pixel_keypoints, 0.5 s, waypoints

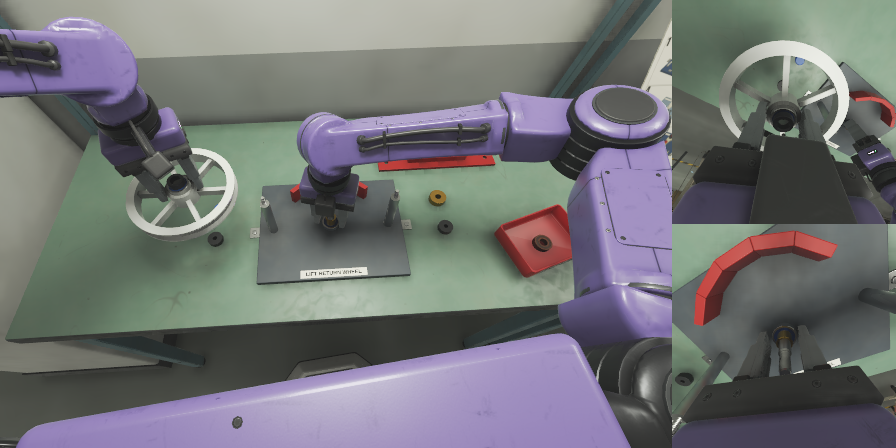R -11 -14 632, 0 48 88, 98 18 -10, 40. L -255 -64 510, 0 49 87, 90 -38 21, 47. Base. Head -9 61. Camera 596, 0 -48 -87

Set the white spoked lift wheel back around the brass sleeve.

R492403404477462421509470420 L301344469360422474325442477 B500500500
